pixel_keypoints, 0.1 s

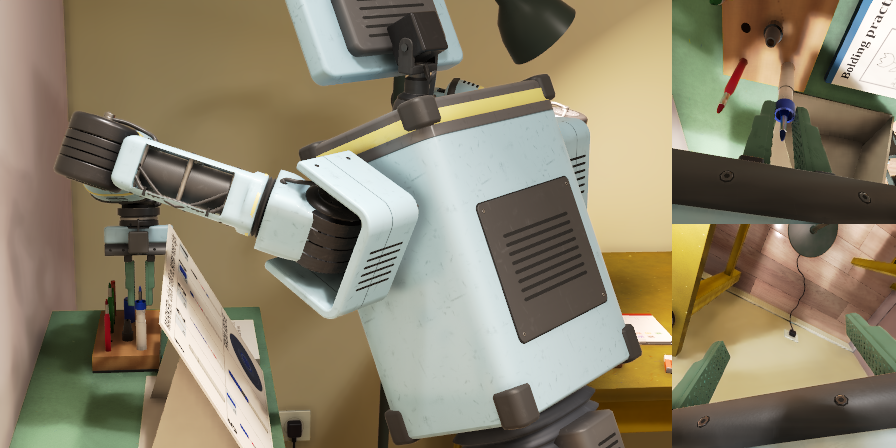R 146 -57 2262, -2 96 28, -66 20 -72, 110. L -326 124 1801, 1 100 4, 99 -2 14, 18. Base. Camera 762, 3 -96 -29

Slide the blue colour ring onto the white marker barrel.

R570374500 L304503500311610499299610501 B500500500
